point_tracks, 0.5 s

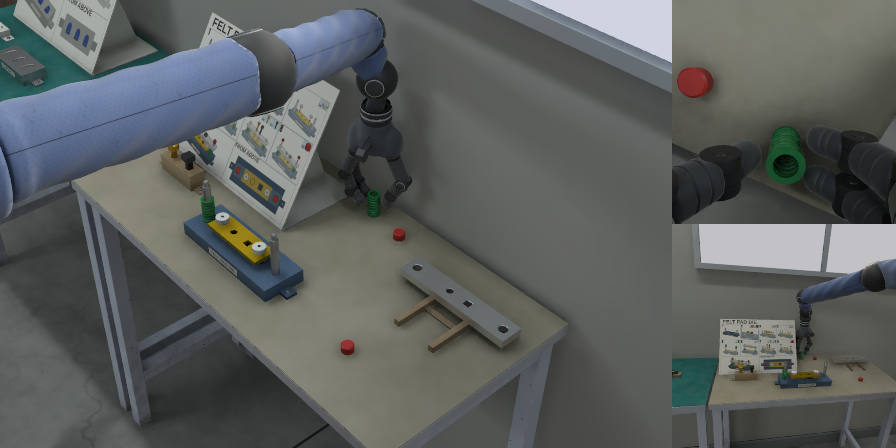R 77 -58 1939, 1 78 62, -90 -27 35, 30, tips 0 -27 177, 15 25 178, -15 25 178. Base. Camera 1221, 0 -78 -63
0: (374.7, 143.4, 1.865)
1: (385.2, 197.0, 1.930)
2: (362.2, 190.4, 1.948)
3: (0.000, -0.027, 0.177)
4: (0.015, 0.025, 0.178)
5: (-0.015, 0.025, 0.178)
base: (0.000, 0.000, 0.000)

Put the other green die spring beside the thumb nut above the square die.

0: (374.8, 143.6, 1.865)
1: (381.5, 196.1, 1.934)
2: (365.9, 191.6, 1.946)
3: (0.000, -0.022, 0.177)
4: (0.015, 0.015, 0.178)
5: (-0.015, 0.014, 0.178)
